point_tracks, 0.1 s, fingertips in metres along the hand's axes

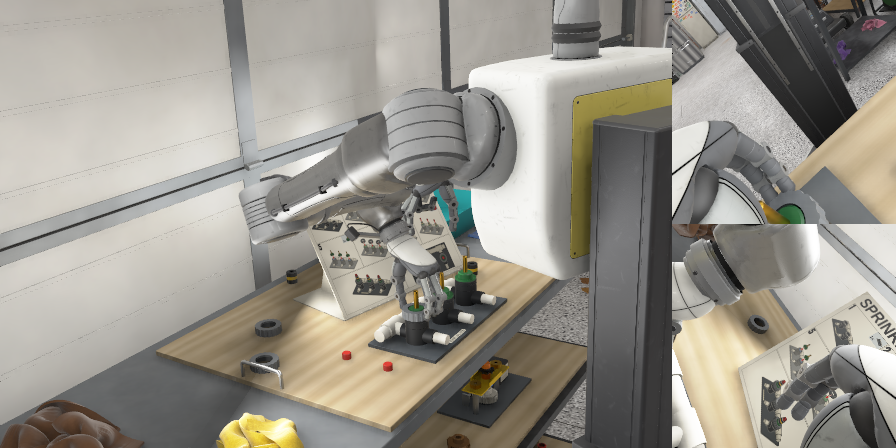R 216 7 1714, 7 95 30, -100 6 5, 76, tips 11 5 134, 26 97 136, 7 97 136, -11 43 71. L 164 172 1560, 7 95 30, -70 -16 70, 57, tips 12 -13 134, 26 -86 135, 7 -86 135, -11 -47 60. Base. Camera 741, -7 -95 -30
0: (429.3, 174.4, 1.678)
1: (452.6, 225.0, 1.712)
2: (409.6, 227.4, 1.717)
3 thumb: (0.011, 0.005, 0.134)
4 index: (0.026, 0.097, 0.136)
5 middle: (0.007, 0.097, 0.136)
6 ring: (-0.011, 0.043, 0.071)
10: (412.9, 251.9, 1.524)
11: (401.1, 302.6, 1.587)
12: (430.0, 311.6, 1.533)
13 thumb: (0.012, -0.013, 0.134)
14 index: (0.026, -0.086, 0.135)
15 middle: (0.007, -0.086, 0.135)
16 ring: (-0.011, -0.047, 0.060)
base: (0.000, 0.000, 0.000)

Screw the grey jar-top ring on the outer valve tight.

0: (429.1, 174.4, 1.678)
1: (452.4, 225.0, 1.712)
2: (409.6, 227.4, 1.717)
5 middle: (0.007, 0.098, 0.136)
10: (412.7, 252.0, 1.524)
11: (398.4, 303.7, 1.582)
12: (432.6, 310.5, 1.538)
13 thumb: (0.012, -0.012, 0.134)
14 index: (0.026, -0.088, 0.135)
15 middle: (0.007, -0.088, 0.135)
16 ring: (-0.012, -0.047, 0.060)
base: (0.000, 0.000, -0.001)
